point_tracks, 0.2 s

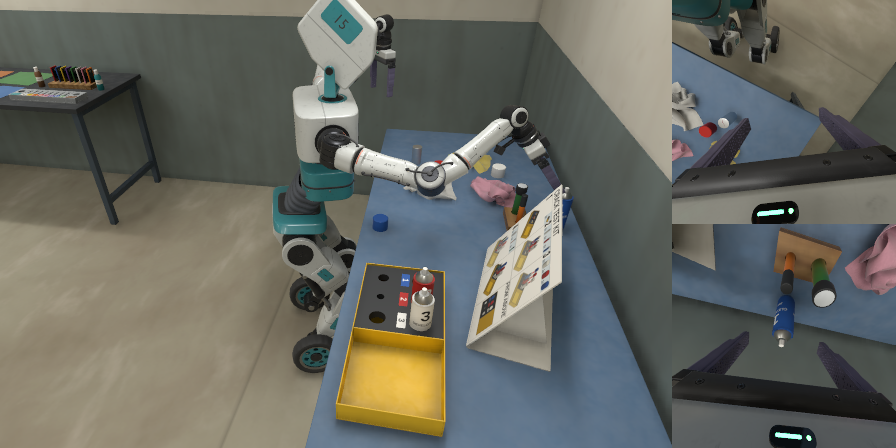R 676 -139 1425, 62 67 41, 7 -57 82, 128. L 192 -572 1932, 2 82 57, -42 -51 75, 128. Base. Camera 888, -1 -82 -57
0: (534.4, 150.5, 1.376)
1: (559.2, 190.7, 1.365)
2: (544.3, 167.6, 1.486)
10: (381.5, 59.0, 1.864)
11: (371.9, 83.2, 1.988)
12: (389.2, 93.3, 1.877)
base: (0.000, 0.000, 0.000)

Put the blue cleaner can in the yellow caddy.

0: (535.4, 153.4, 1.381)
1: (560.2, 193.4, 1.370)
2: (545.2, 170.2, 1.491)
10: (381.5, 59.0, 1.864)
11: (371.9, 83.2, 1.987)
12: (389.3, 93.3, 1.876)
